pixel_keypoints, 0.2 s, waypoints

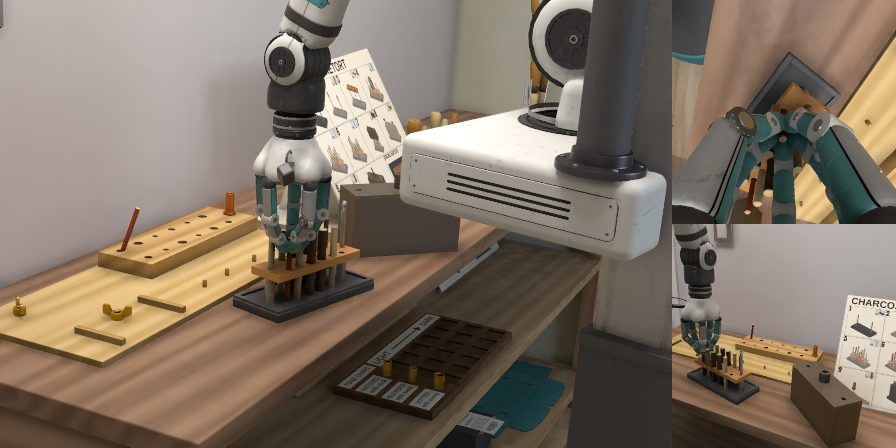R -64 23 1553, -5 96 28, -54 -26 80, 6, tips 0 -11 147, 10 -3 148, 6 9 148, -7 9 148, -12 -4 147. Base. Camera 580, 6 -96 -29

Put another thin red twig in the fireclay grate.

R457397500460529497446517503t500493500i507498499m505506499r496506499l494499499 B500500500
